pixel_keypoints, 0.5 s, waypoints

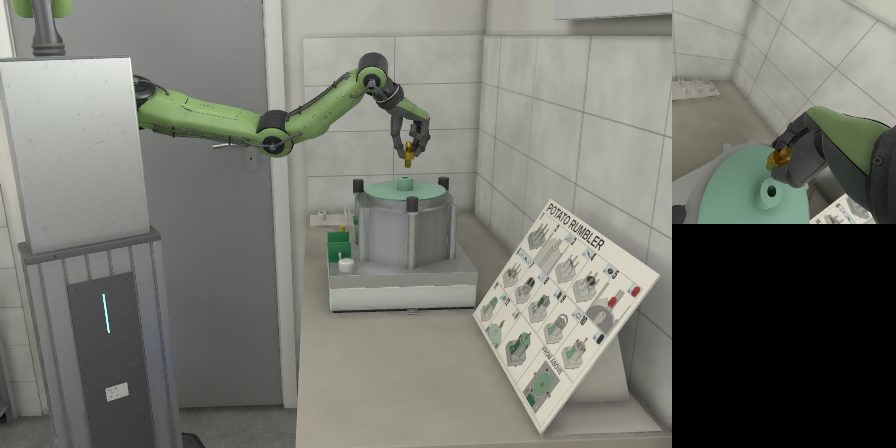R 174 -174 1451, 5 93 36, 88 -21 43, 21, tips 16 27 124, 24 64 126, 6 62 126, -10 43 56. Base. Camera 1360, -2 -95 -30

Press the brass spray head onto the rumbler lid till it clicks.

R565325483563403485572400480t502518495i498489496m499494497r500500500 B500500500
